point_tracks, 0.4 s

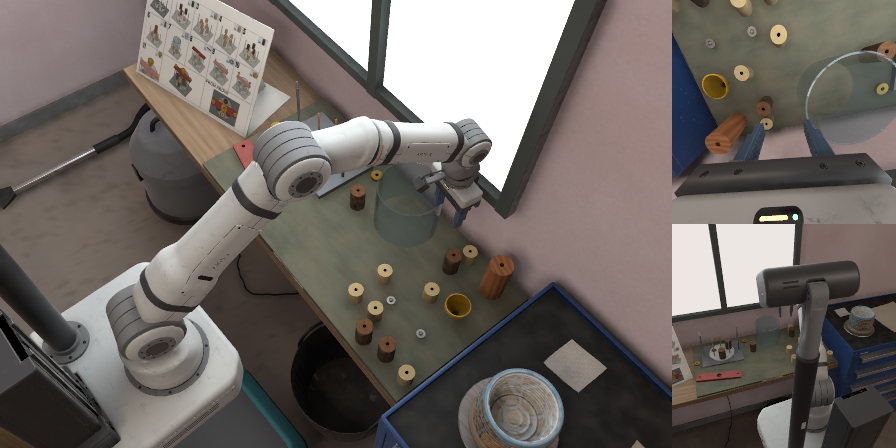R 239 -27 1329, 0 54 84, -49 -73 47, 56. Base. Camera 1285, 0 -55 -84
0: (456.7, 176.2, 1.229)
1: (457.6, 223.5, 1.311)
2: (437.2, 197.7, 1.347)
base: (0.000, 0.000, 0.000)

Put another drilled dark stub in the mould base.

0: (466.0, 211.3, 1.262)
1: (464.2, 256.5, 1.342)
2: (448.7, 228.7, 1.381)
